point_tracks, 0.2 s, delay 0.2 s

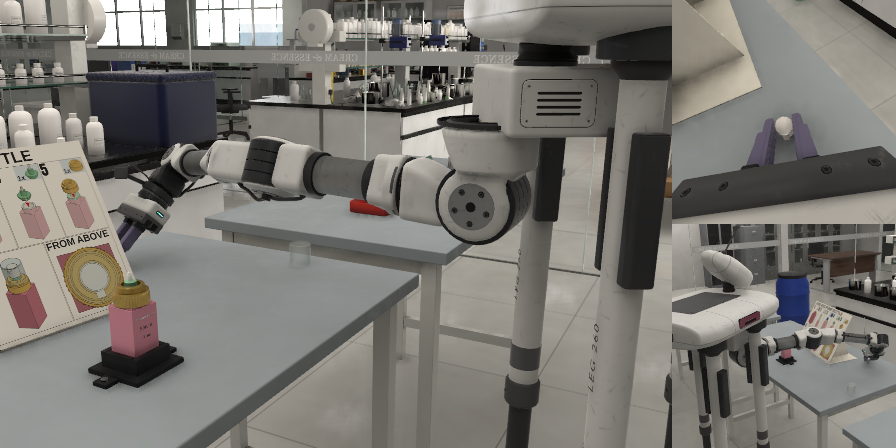R -434 56 1370, -54 80 -26, -65 -20 73, 22. Base. Camera 428, 0 -97 -25
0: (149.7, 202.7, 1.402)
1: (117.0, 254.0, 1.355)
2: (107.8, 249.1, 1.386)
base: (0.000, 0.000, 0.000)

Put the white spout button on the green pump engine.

0: (156.3, 177.5, 1.346)
1: (118.0, 228.7, 1.311)
2: (112.8, 224.5, 1.340)
